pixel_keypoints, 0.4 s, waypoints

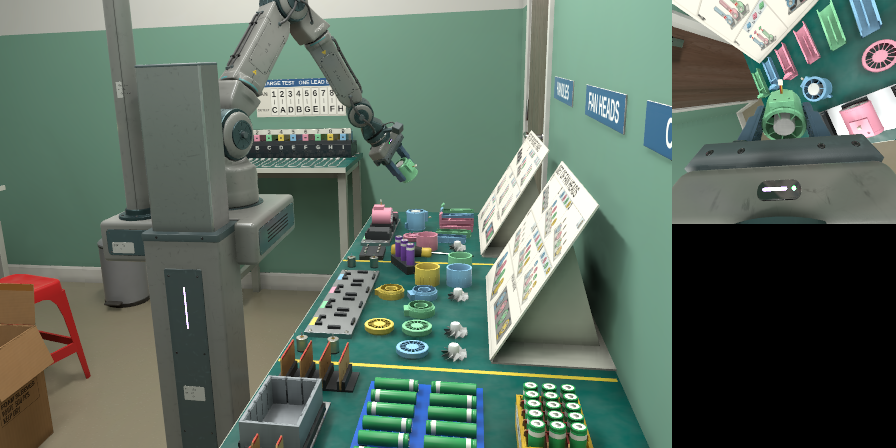R 200 -156 1865, 61 67 42, -44 73 -52, 53. Base. Camera 1285, -4 -97 -24

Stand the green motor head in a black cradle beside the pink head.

R518391485557413468552434466
